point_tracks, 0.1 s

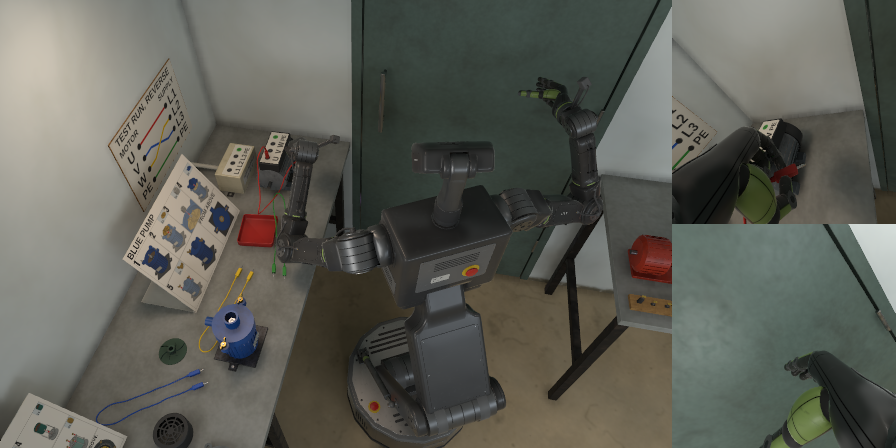R 582 -406 1490, -72 -42 56, 70 -45 56, 96, tips 15 -12 123, 21 106 124, 4 106 125, -13 107 122, -28 104 102. L -102 -217 1712, 9 45 89, 42 79 -44, 2, tips 18 -35 106, 18 -57 108, 6 -46 62, -10 -43 56, -22 -42 51. Base. Camera 2220, -3 -61 -80
0: (570.5, 97.6, 1.423)
1: (521.4, 92.2, 1.458)
2: (540.1, 80.6, 1.523)
3: (0.015, -0.012, 0.123)
4: (0.021, 0.106, 0.124)
5: (0.004, 0.106, 0.125)
6: (-0.013, 0.107, 0.122)
7: (-0.028, 0.104, 0.102)
10: (299.8, 138.6, 1.605)
11: (306.2, 161.9, 1.707)
12: (303.7, 157.1, 1.717)
13: (0.018, -0.035, 0.106)
14: (0.018, -0.057, 0.108)
15: (0.006, -0.046, 0.062)
16: (-0.010, -0.043, 0.056)
17: (-0.022, -0.042, 0.051)
base: (0.000, 0.000, 0.000)

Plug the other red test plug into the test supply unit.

0: (570.5, 97.6, 1.423)
1: (521.5, 92.2, 1.458)
2: (540.2, 80.6, 1.523)
10: (295.6, 130.1, 1.587)
11: (298.0, 154.8, 1.689)
12: (296.3, 150.2, 1.698)
13: (0.019, -0.044, 0.101)
14: (0.020, -0.048, 0.102)
15: (0.006, -0.045, 0.063)
16: (-0.011, -0.043, 0.055)
